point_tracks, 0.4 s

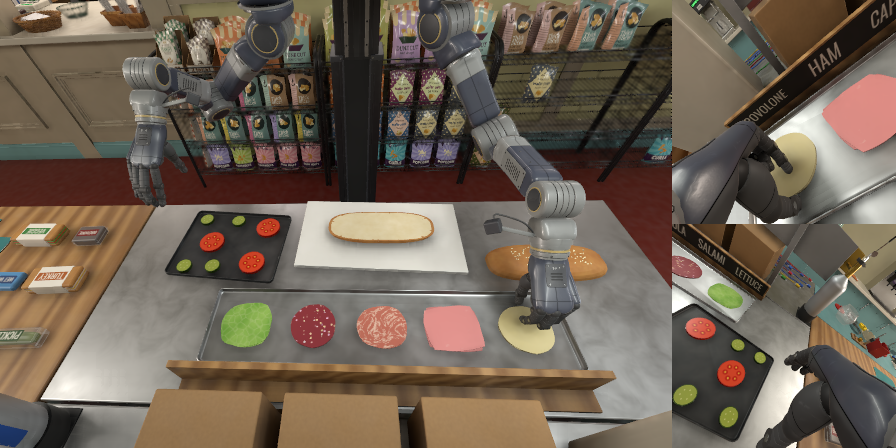R -387 -93 735, 6 67 74, -14 74 -66, 96, tips 15 -12 123, 21 106 124, 4 106 125, -13 107 122, -28 104 102. L 372 183 614, 5 70 71, 4 -71 70, 22, tips 11 -10 124, 17 -50 123, 6 -44 73, -10 -40 65, -21 -39 59. Base. Camera 617, -5 -67 -74
0: (145.2, 139.4, 0.647)
1: (182.3, 168.2, 0.774)
2: (158.4, 200.6, 0.697)
3: (0.015, -0.012, 0.123)
4: (0.021, 0.106, 0.124)
5: (0.004, 0.106, 0.125)
6: (-0.013, 0.107, 0.122)
7: (-0.028, 0.104, 0.102)
10: (550.5, 281.1, 0.529)
11: (519.7, 306.0, 0.629)
12: (527.8, 325.7, 0.600)
13: (0.011, -0.010, 0.124)
14: (0.017, -0.050, 0.123)
15: (0.006, -0.044, 0.073)
16: (-0.010, -0.040, 0.065)
17: (-0.021, -0.039, 0.059)
base: (0.000, 0.000, 0.000)

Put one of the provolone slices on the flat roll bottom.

0: (145.2, 139.6, 0.646)
1: (182.3, 168.4, 0.773)
2: (158.4, 200.7, 0.697)
10: (551.9, 286.4, 0.526)
11: (519.4, 306.1, 0.631)
12: (526.9, 326.6, 0.604)
13: (0.012, -0.010, 0.124)
14: (0.017, -0.051, 0.124)
16: (-0.010, -0.040, 0.066)
17: (-0.022, -0.039, 0.060)
